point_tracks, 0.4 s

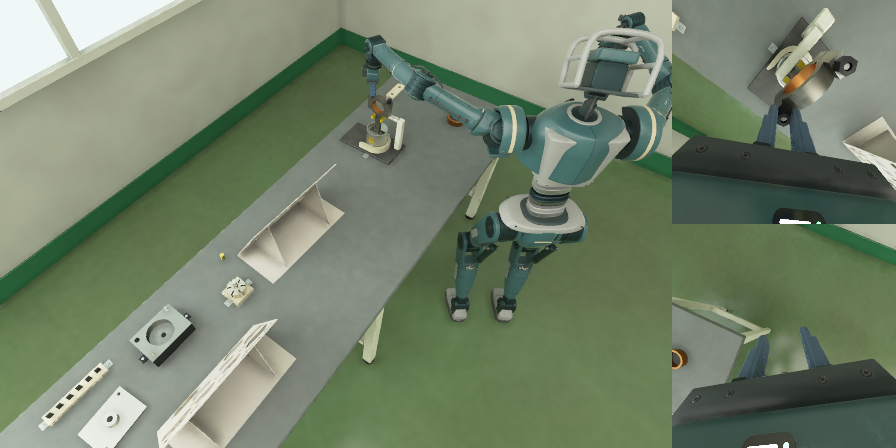R 1134 -719 1842, 1 24 97, 100 1 -1, 44. L 153 -553 1789, 3 59 81, -14 80 -58, 18. Base. Camera 1409, -1 -59 -81
0: (617.5, 36.4, 1.726)
1: (592.3, 55.0, 1.842)
2: (607.3, 55.1, 1.842)
10: (373.0, 64.6, 1.692)
11: (371.4, 93.0, 1.778)
12: (372.2, 87.3, 1.800)
base: (0.000, 0.000, 0.000)

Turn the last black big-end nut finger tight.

0: (617.4, 36.4, 1.726)
1: (592.3, 55.0, 1.843)
2: (607.3, 55.1, 1.842)
10: (373.1, 64.8, 1.692)
11: (371.0, 95.0, 1.771)
12: (372.7, 85.7, 1.807)
